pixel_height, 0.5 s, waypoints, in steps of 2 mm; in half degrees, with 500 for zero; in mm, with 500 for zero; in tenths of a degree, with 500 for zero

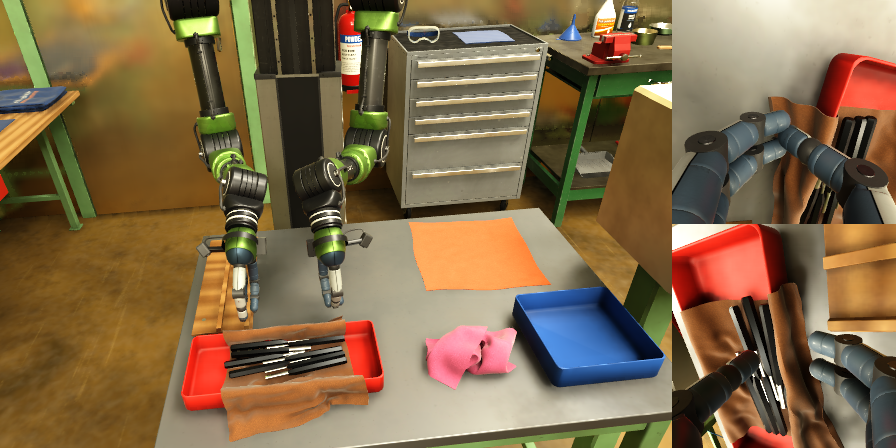R -195 633 701, 1 90 -44, -2 44 90, 37, tips 0 -27 146, 12 27 147, -12 27 147. L -28 653 739, 4 98 -21, 22 -22 -95, 0, tips 0 4 144, 12 -4 146, -12 -4 146. Base. Camera 1560, -2 54 84, 100 4 0

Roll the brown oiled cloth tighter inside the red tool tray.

R244307464500500500499t500500500i500500500m500500500 L334309438504494501513t500512502i500490501m500490501 B500500500
